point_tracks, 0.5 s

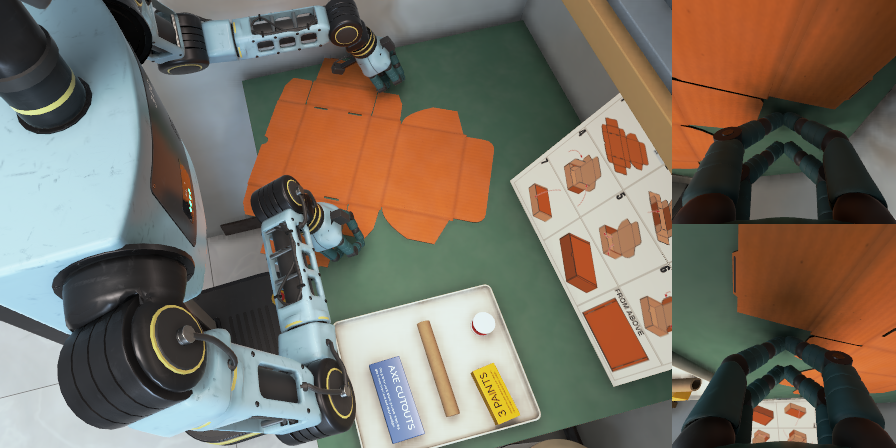R 28 35 954, 53 32 78, -9 -90 43, 0, tips 18 -4 130, 19 7 130, -19 5 130, -19 -5 130. L 129 -331 1123, 52 24 82, -14 -92 36, 0, tips 19 5 130, 19 -7 130, -19 -6 130, -19 7 130. Base. Camera 901, -4 -43 -90
0: (314.3, 221.2, 0.860)
1: (350.3, 246.1, 0.949)
2: (349.2, 236.6, 0.958)
3: (0.018, -0.004, 0.130)
4: (0.019, 0.007, 0.130)
5: (-0.019, 0.005, 0.130)
6: (-0.019, -0.005, 0.130)
10: (367.0, 48.8, 1.025)
11: (391.2, 73.0, 1.127)
12: (392.8, 80.3, 1.120)
13: (0.019, 0.005, 0.130)
14: (0.019, -0.007, 0.130)
15: (-0.019, -0.006, 0.130)
16: (-0.019, 0.007, 0.130)
base: (0.000, 0.000, 0.000)

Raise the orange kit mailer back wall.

0: (312.6, 221.2, 0.862)
1: (348.6, 246.1, 0.951)
2: (347.5, 236.7, 0.960)
3: (0.018, 0.006, 0.125)
4: (0.019, -0.008, 0.123)
5: (-0.019, -0.009, 0.123)
6: (-0.019, 0.009, 0.123)
10: (365.5, 49.0, 1.027)
11: (389.7, 73.3, 1.129)
12: (391.3, 80.5, 1.122)
13: (0.019, 0.004, 0.129)
14: (0.019, -0.005, 0.129)
15: (-0.019, -0.003, 0.129)
16: (-0.019, 0.003, 0.129)
